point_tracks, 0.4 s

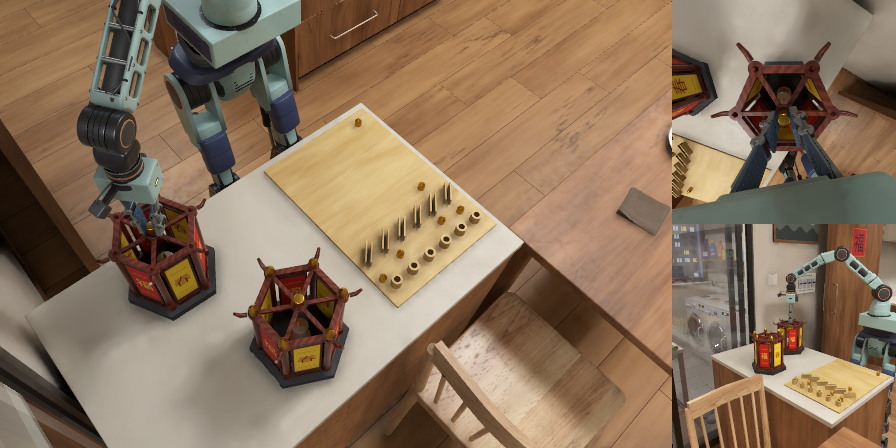R -365 1 1107, -4 53 85, -99 -13 3, 21. Base. Camera 1190, 4 -52 -85
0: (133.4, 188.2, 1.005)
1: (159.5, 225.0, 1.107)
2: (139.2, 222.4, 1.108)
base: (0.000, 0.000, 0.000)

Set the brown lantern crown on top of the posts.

0: (133.7, 188.5, 1.006)
1: (164.6, 225.8, 1.107)
2: (134.7, 221.9, 1.109)
